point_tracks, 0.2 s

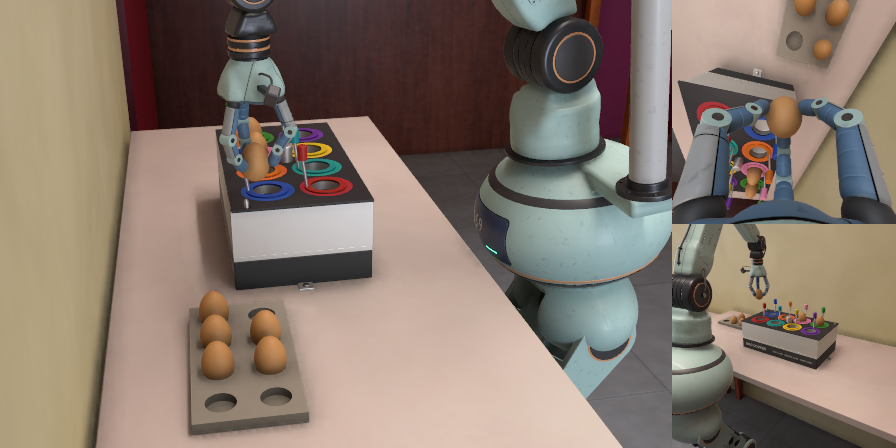R -120 -99 1243, 1 91 41, -99 -4 10, 38, tips 0 -26 147, 23 13 147, -24 13 147. Base. Camera 655, -1 -91 -41
0: (249.6, 75.9, 1.194)
1: (272.8, 156.4, 1.240)
2: (234.4, 155.3, 1.246)
3: (0.000, -0.026, 0.147)
4: (0.023, 0.013, 0.147)
5: (-0.024, 0.013, 0.147)
base: (0.000, 0.000, 0.000)

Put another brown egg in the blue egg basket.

0: (254.5, 56.1, 1.233)
1: (272.1, 135.0, 1.278)
2: (245.2, 133.4, 1.287)
3: (0.000, -0.020, 0.144)
4: (0.014, 0.008, 0.144)
5: (-0.015, 0.009, 0.144)
